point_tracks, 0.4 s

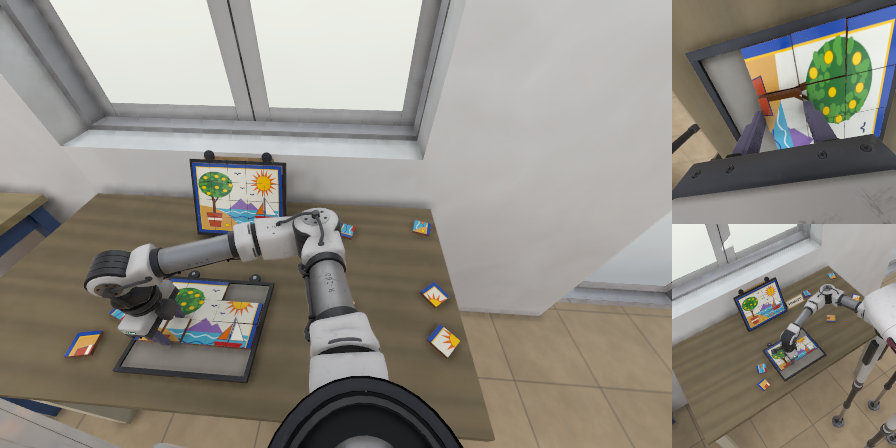R -388 243 605, 0 70 71, 8 -71 70, 54. Base. Camera 634, 0 -70 -71
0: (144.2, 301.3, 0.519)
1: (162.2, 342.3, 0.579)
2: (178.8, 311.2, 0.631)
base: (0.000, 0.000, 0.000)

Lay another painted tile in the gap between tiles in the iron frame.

0: (144.8, 301.9, 0.522)
1: (161.3, 345.4, 0.577)
2: (180.5, 309.4, 0.637)
